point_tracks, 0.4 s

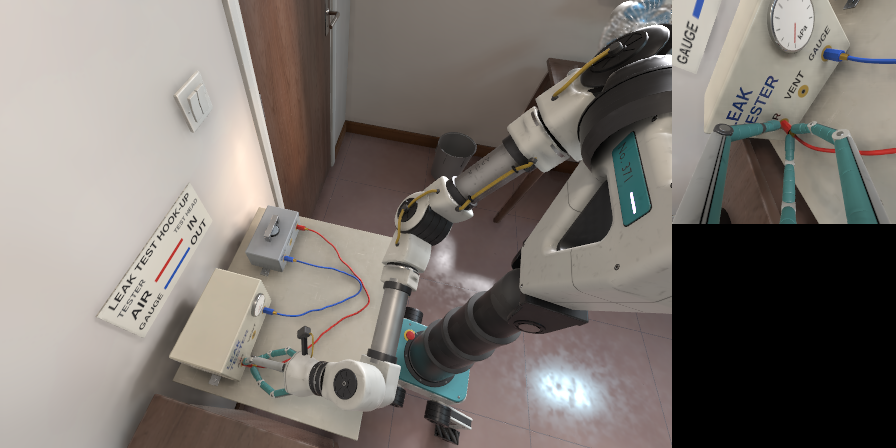R -196 324 706, -80 14 59, 55 57 61, 18, tips 0 -13 199, 8 15 200, -8 16 200. Camera 828, 1 -54 -84
0: (287.0, 370.2, 0.636)
1: (244.4, 360.2, 0.694)
2: (256.3, 365.0, 0.718)
3: (0.000, -0.013, 0.199)
4: (0.008, 0.015, 0.200)
5: (-0.008, 0.016, 0.200)

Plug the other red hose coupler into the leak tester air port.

0: (288.2, 370.9, 0.641)
1: (247.8, 361.3, 0.703)
2: (254.8, 364.2, 0.718)
4: (-0.002, 0.008, 0.197)
5: (0.002, 0.009, 0.197)
